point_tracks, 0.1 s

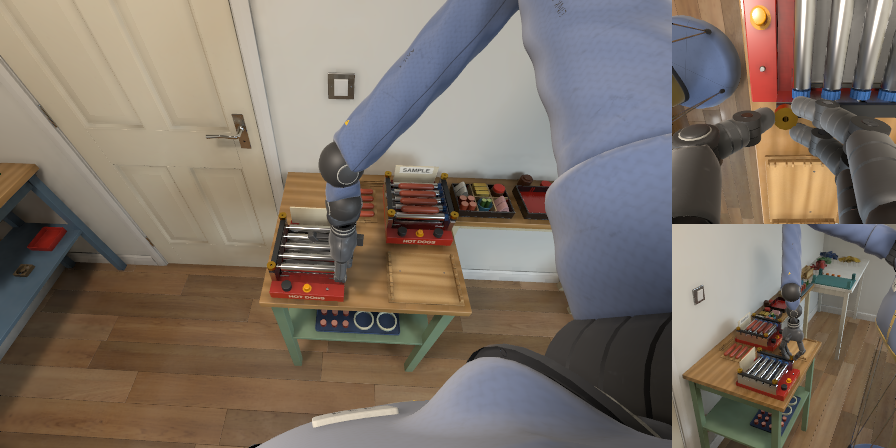R 18 122 857, 1 63 78, 12 -77 62, 15, tips 0 -21 176, 15 17 177, -15 17 177. Base. Head -19 51. Camera 865, 0 -63 -78
0: (342.1, 241.5, 0.763)
1: (340.9, 271.9, 0.846)
2: (342.3, 261.1, 0.868)
3: (0.000, -0.021, 0.176)
4: (0.015, 0.017, 0.177)
5: (-0.015, 0.017, 0.177)
base: (0.000, 0.000, 0.000)
head: (-0.333, 0.887)

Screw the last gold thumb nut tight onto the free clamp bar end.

0: (342.0, 241.7, 0.764)
1: (339.7, 269.1, 0.852)
2: (343.3, 263.7, 0.863)
3: (0.000, -0.015, 0.174)
4: (0.015, 0.013, 0.176)
5: (-0.015, 0.013, 0.176)
